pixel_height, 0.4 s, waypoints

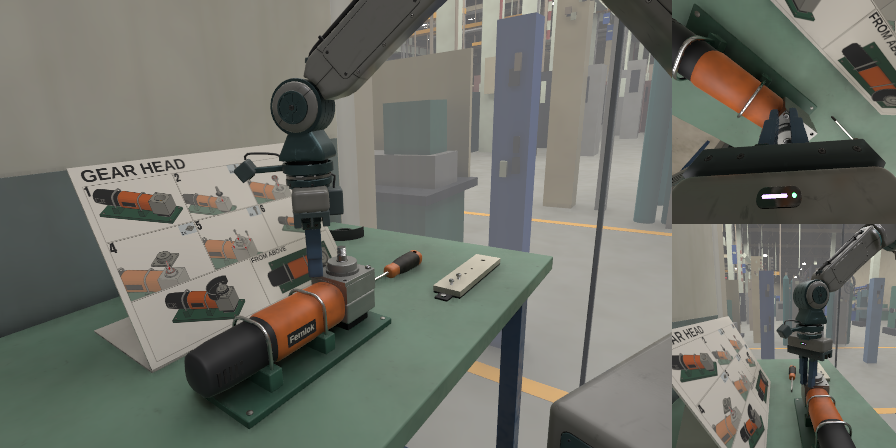R -43 209 563, 0 100 1, -8 -1 100, 15. Base. Camera 313, -1 25 97, 100 6 0

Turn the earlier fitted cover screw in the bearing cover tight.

R312259105499501499498 B499500506
